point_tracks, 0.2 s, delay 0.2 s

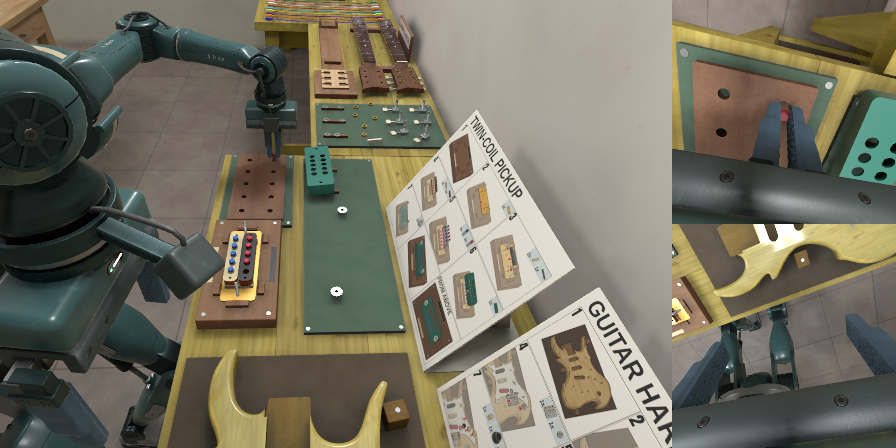R -163 99 334, -5 73 68, -7 68 -73, 110. L -148 -173 1024, -5 73 68, 100 0 7, 8. Base. Camera 1471, 5 -73 -68
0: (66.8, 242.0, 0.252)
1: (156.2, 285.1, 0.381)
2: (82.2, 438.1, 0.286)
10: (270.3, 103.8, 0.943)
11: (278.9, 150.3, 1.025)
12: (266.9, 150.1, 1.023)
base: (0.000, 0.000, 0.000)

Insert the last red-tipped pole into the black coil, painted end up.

0: (67.1, 242.2, 0.252)
1: (156.4, 285.2, 0.381)
2: (82.6, 438.3, 0.286)
10: (269.8, 97.1, 0.930)
11: (276.8, 144.7, 1.012)
12: (268.2, 144.5, 1.011)
